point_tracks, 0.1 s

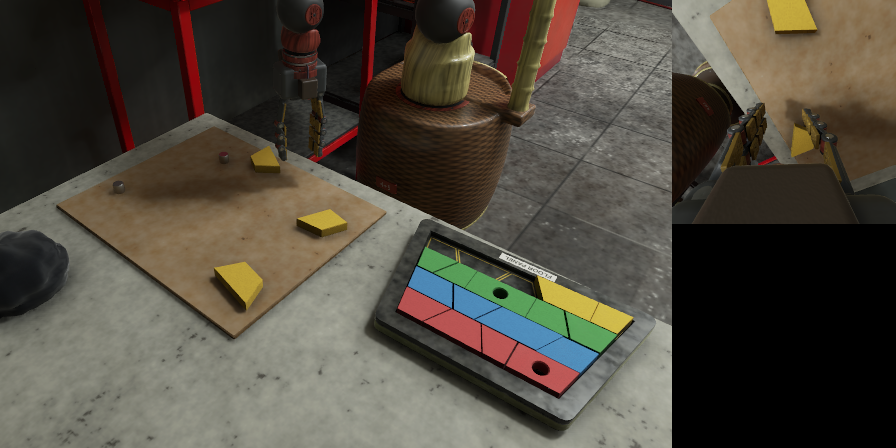R -75 -157 1142, -5 79 62, -89 24 -38, 60. Base. Camera 709, 2 -77 -64
0: (298.7, 91.5, 1.067)
1: (316.0, 142.4, 1.157)
2: (280.3, 149.9, 1.127)
base: (0.000, 0.000, 0.000)

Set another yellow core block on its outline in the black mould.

0: (276.2, 87.3, 1.097)
1: (295.4, 137.0, 1.186)
2: (259.5, 143.7, 1.159)
